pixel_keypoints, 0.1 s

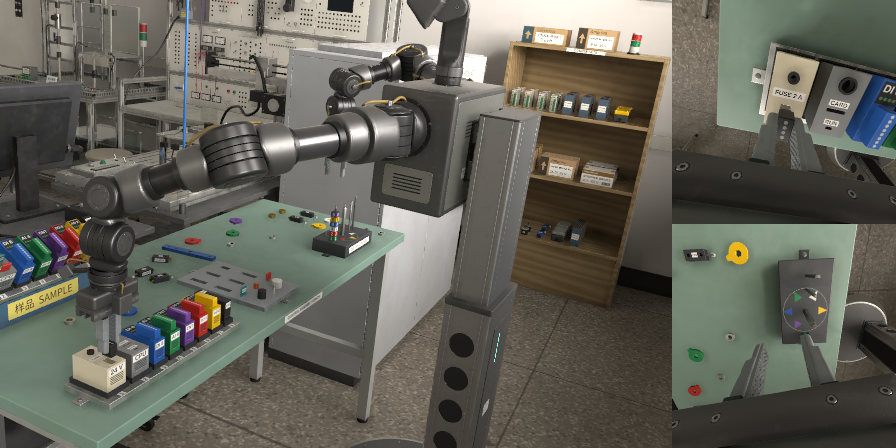R -4 -167 2170, -9 95 31, 96 17 -24, 39. L -428 225 1274, -10 95 31, 46 -24 86, 16. Base. Camera 761, 9 -95 -31

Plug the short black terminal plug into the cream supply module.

R501366500 L272592501279674499267683503 B500500500
